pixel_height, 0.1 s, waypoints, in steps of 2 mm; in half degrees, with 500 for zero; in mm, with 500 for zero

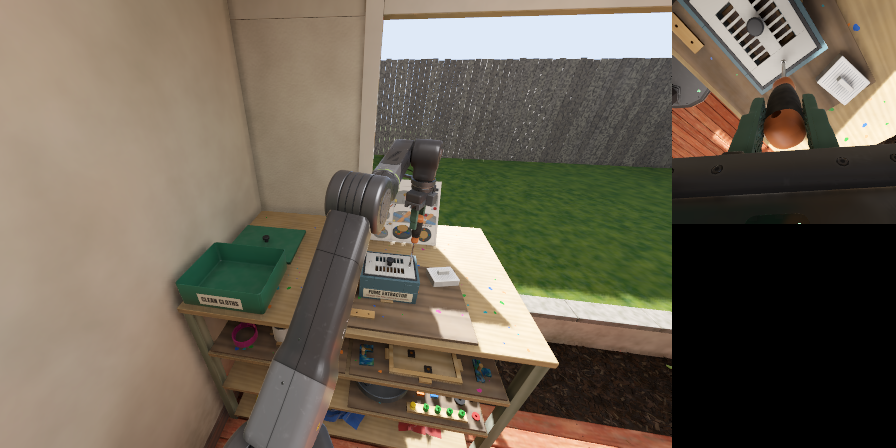R 258 430 716, 2 100 0, 66 -1 75, 33. Camera 1577, 0 52 86, 100 0 0

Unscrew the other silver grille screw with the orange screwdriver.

R415223572500420500490
